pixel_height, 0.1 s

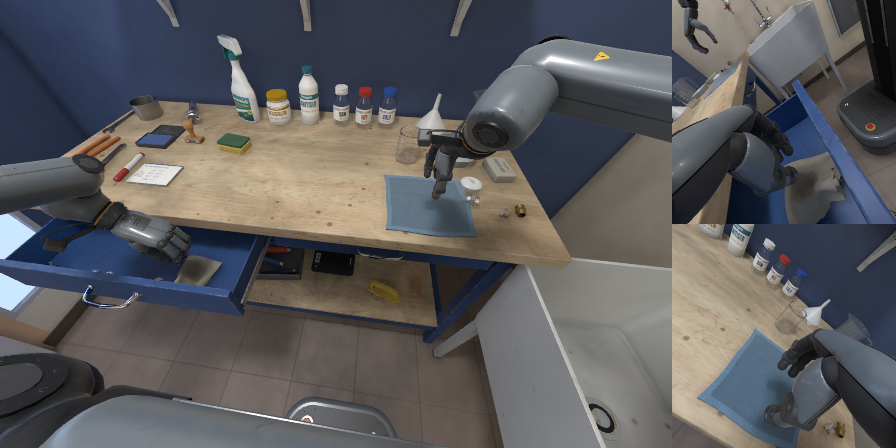R 208 334 406, 1 100 0, 13 0 99, 50, tips 17 13 124, 26 79 125, 6 80 125, -16 80 121. L -402 512 330, 7 100 -1, -100 7 5, 14, tips 17 -32 123, 25 -63 124, 6 -62 125, -14 -63 121. Camera 627, 0 76 65, 100 0 0

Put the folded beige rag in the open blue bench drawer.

R434181293t500500500i500500500m500500500r500500500 L183265079501503504500t500500500i500500500m500500500r500499500
